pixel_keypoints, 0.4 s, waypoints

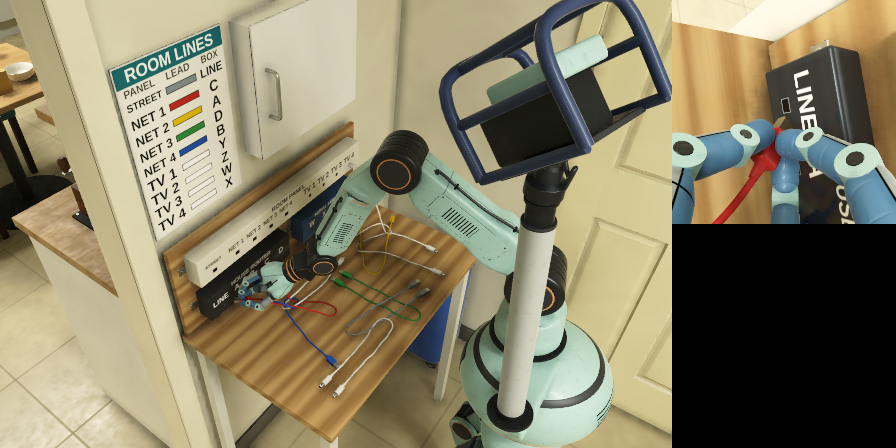R -237 186 1466, -81 44 39, -25 -86 44, 6, tips 0 -16 147, 2 1 145, -12 8 146. Base. Camera 1200, -1 -76 -64

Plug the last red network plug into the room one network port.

R449568472414587488414578485t500509495i489493492m513491492 B500500500
